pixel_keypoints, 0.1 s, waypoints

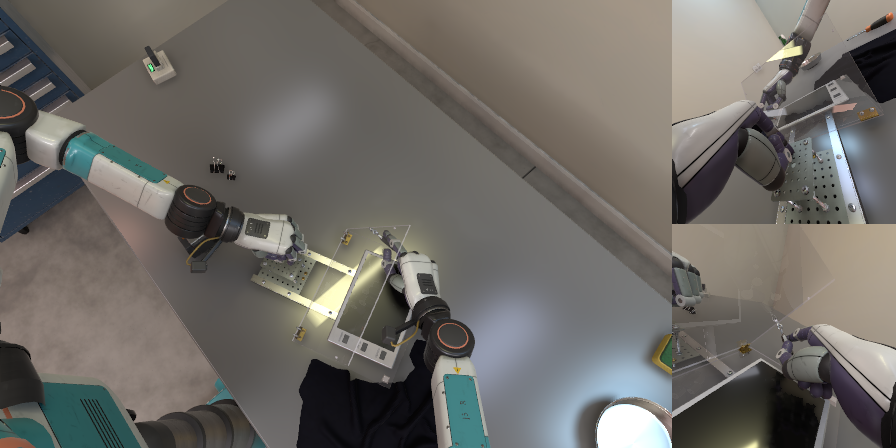R 104 86 866, -38 -4 93, 11 -99 0, 0, tips 33 78 94, 28 113 115, 5 29 74, -8 26 69, -19 29 65. L -82 71 858, 39 44 81, -91 6 41, 0, tips 21 -44 80, 19 -41 115, 6 -36 87, -9 -31 78, -20 -32 71. Camera 886, -8 -36 -93

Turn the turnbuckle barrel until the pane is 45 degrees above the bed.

R582588492548581494549566494t501500500i501497501m500500501r500500500l501500500 L427515511454553510463553510t500499500i498491504m501500500r500500500l500500501
